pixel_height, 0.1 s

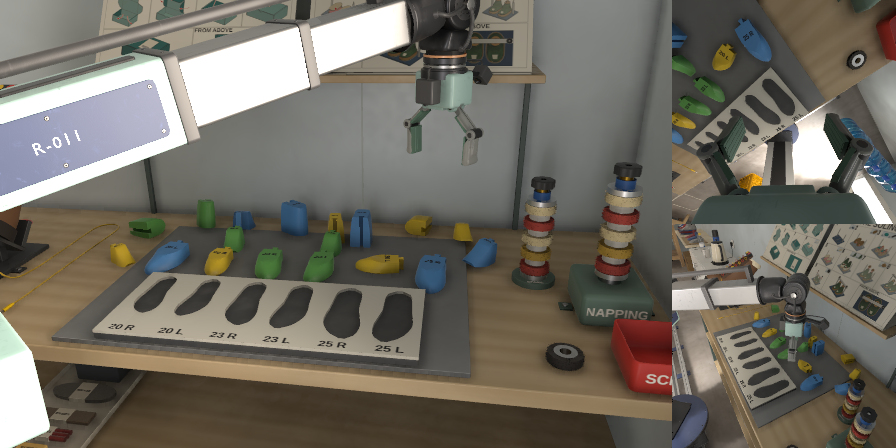R 159 251 908, 0 100 0, 67 0 -74, 96. Base. Camera 532, -1 37 93, 100 2 0

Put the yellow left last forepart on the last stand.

R439157281500500500500 B506493508
